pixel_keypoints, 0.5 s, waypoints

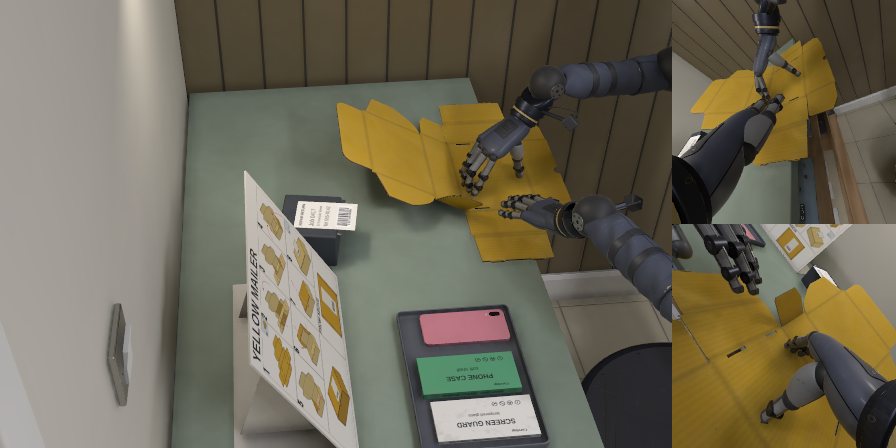R 331 -88 1934, -2 76 65, -87 31 -39, 96, tips 16 -12 123, 21 106 124, 4 107 126, -13 107 122, -28 104 102. L 389 37 1760, -5 65 76, 40 71 -58, 29, tips 55 -104 74, 27 -143 97, 4 -153 102, -17 -144 98, -40 -121 88. Base. Camera 2017, -1 -76 -65

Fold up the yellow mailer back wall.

R666368503681427503637453503t499501501i500499501m502498501r500500500 L781478503770552505751533498t501500499i500499499m500500500r499500500l500498497 B500500500
